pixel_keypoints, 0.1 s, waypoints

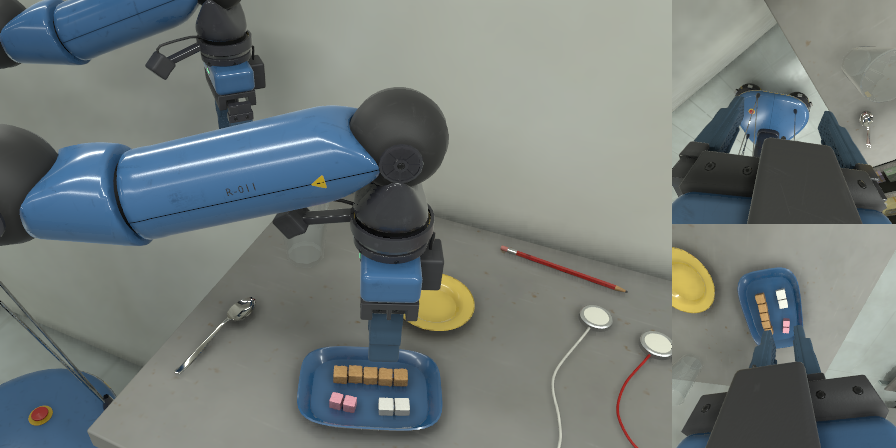R 46 110 605, 0 78 62, -4 62 -78, 25. L -142 -120 873, 0 78 63, 34 59 -73, 94. Camera 589, 0 -78 -63

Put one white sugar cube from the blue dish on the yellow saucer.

R550576546544678539545731542 L394295531
